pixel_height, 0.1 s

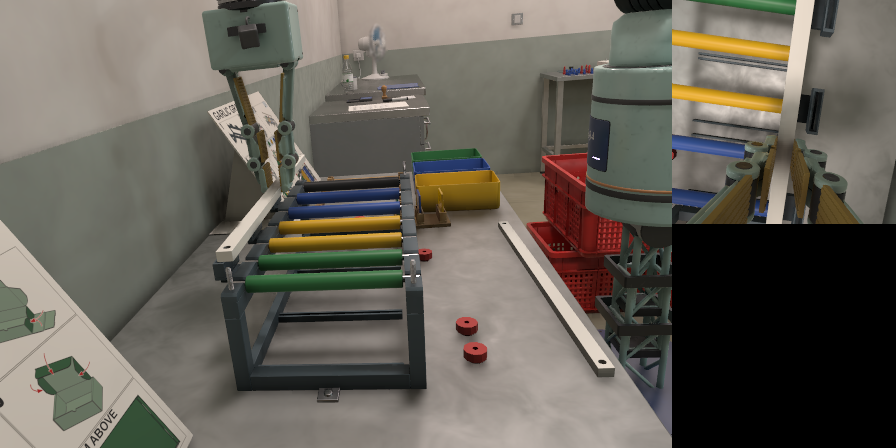R -109 183 787, 2 100 0, -99 2 10, 17. Base. Camera 372, -3 32 95, 100 9 0

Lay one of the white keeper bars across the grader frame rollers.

R274177186500500502492 B500500500
